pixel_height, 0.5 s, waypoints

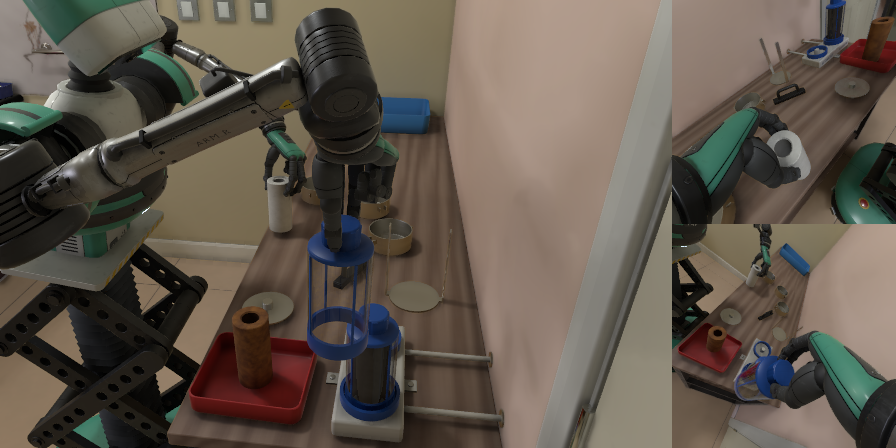R 5 279 496, -1 100 0, 20 0 98, 34, tips 16 22 124, 24 71 125, 6 72 126, -10 43 56, -22 42 50. L -131 533 1140, -18 94 -30, -85 0 53, 47, tips 15 -11 125, 25 -72 125, 6 -74 125, -10 -40 59, -21 -40 53. Base. Camera 656, 0 48 88, 100 0 0

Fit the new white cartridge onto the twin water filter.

R338226378500500500486t502528491i499488497m500485495r500499500l501500500 L286162199500500500486t504454486i496525492m500522492r499498497l500499498 B500501500
